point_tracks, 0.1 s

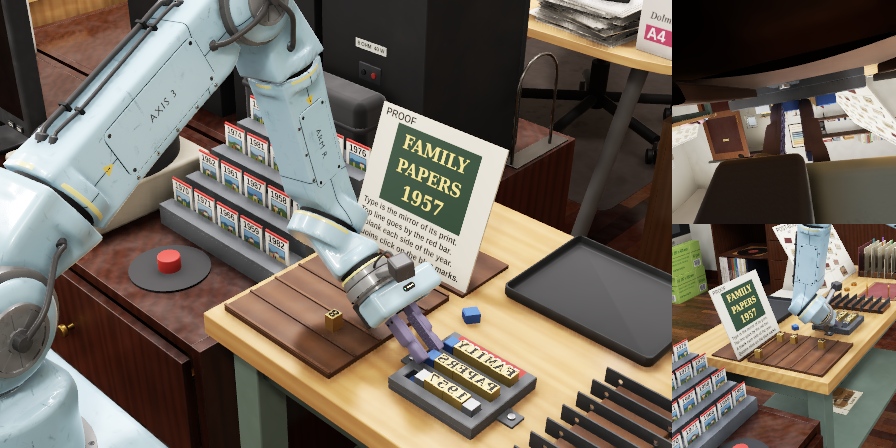R 101 150 1173, 58 79 -20, 71 -38 59, 15. Base. Camera 769, -1 -85 -53
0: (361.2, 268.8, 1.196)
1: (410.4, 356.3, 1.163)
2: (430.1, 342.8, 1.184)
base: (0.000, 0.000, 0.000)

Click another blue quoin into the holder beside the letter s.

0: (361.2, 267.4, 1.195)
1: (414.7, 352.0, 1.166)
2: (425.9, 344.4, 1.178)
